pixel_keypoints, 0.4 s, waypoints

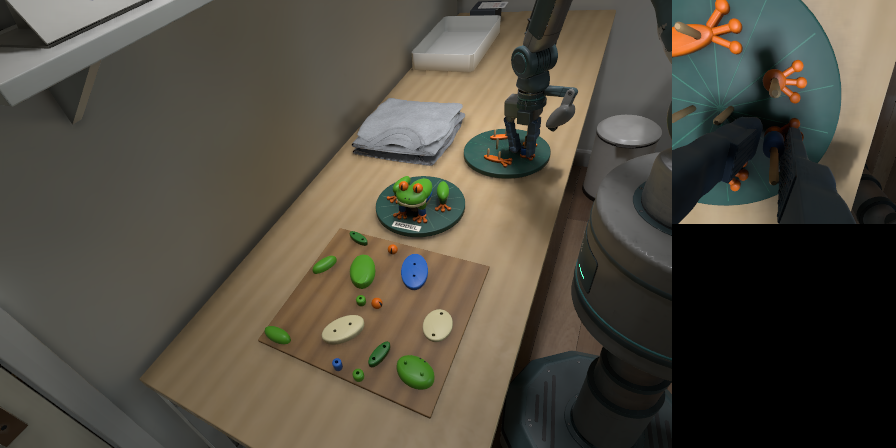R 514 -197 1144, 22 75 62, 74 28 -61, 22. Base. Camera 748, -18 -73 -66

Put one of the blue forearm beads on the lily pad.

R694316485683376486699380486 B500500500
